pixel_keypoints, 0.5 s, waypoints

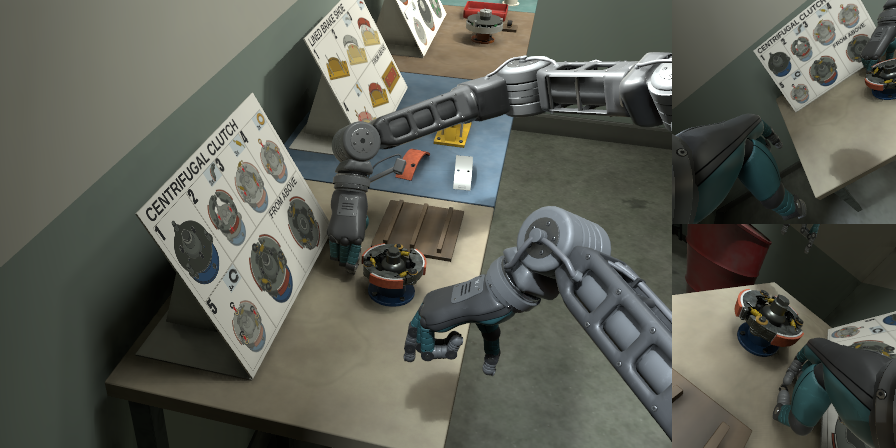R 31 78 1356, 0 85 53, -18 53 -83, 2, tips 18 33 106, 18 58 108, 7 43 66, -10 41 59. L 138 165 925, 0 84 54, 97 13 -20, 56, tips 15 2 124, 15 -95 126, 6 -43 74, -10 -40 66. Base. Camera 802, 1 -84 -55

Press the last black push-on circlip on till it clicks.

R522432477523517476519525480t500501499i501497498m500500501r500501500 L620583500644708499578692500t500500500m500500500r500500500 B500500500
